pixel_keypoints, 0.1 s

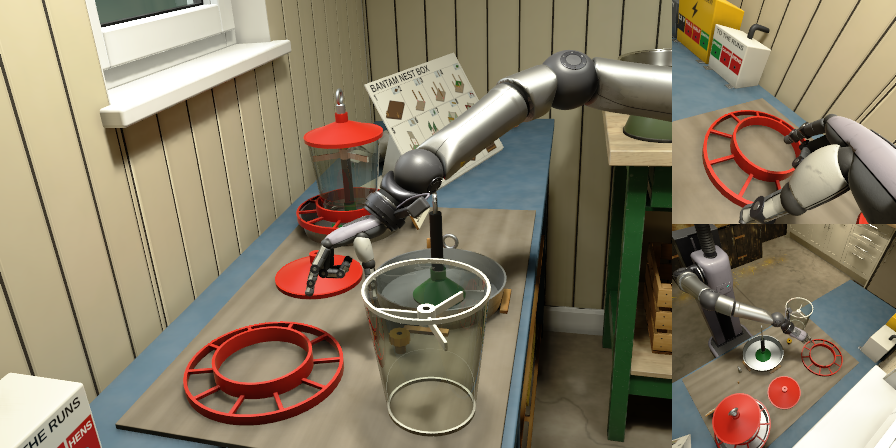R 7 95 928, -8 100 -2, -100 -8 4, 52, tips 13 -5 105, 13 84 105, 5 36 62, -8 34 55. Base. Camera 569, -10 -92 -39

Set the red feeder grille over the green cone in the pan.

R492514504510641507463638502t500500500m500500499r500500500 B500500500
